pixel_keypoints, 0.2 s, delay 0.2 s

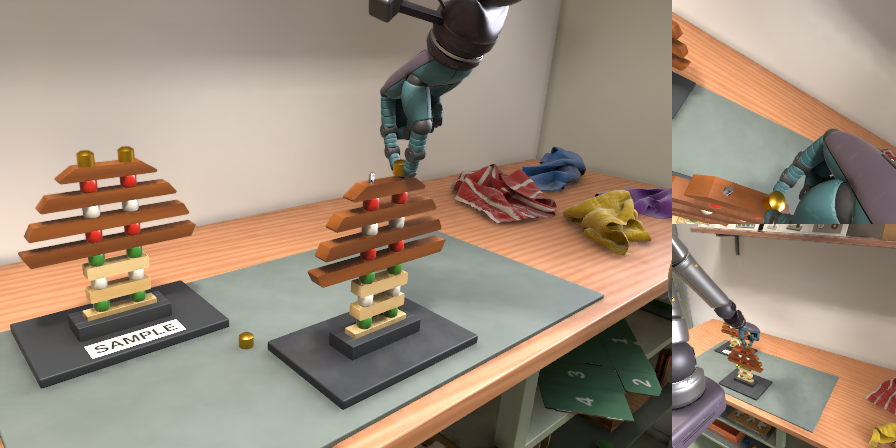R 78 -73 657, -4 94 33, -42 -32 85, 6, tips 15 31 124, 17 59 126, 7 45 70, -10 42 62, -22 41 56. Base. Camera 394, 4 -94 -33

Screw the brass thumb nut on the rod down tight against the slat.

R574246500572410495558401504t499495499i501505499m500500499l500500500 B500500500
